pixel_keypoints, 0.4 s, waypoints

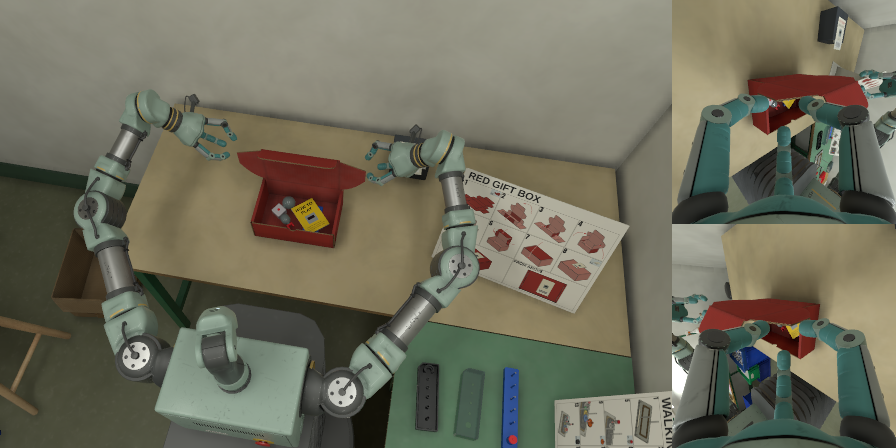R 103 -155 1412, -66 8 75, 46 83 31, 40, tips 0 -28 146, 24 14 146, -24 14 146. L -302 -218 1443, 71 29 64, 63 -67 -40, 40, tips 0 28 147, 25 -14 146, -24 -14 146. Base. Camera 2163, 0 -48 -88

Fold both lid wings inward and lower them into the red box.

R554408532517401529528433531t500500500i501500500m499501500 L370368527414379525401404528t500501500i501499500m500500500 B500500500
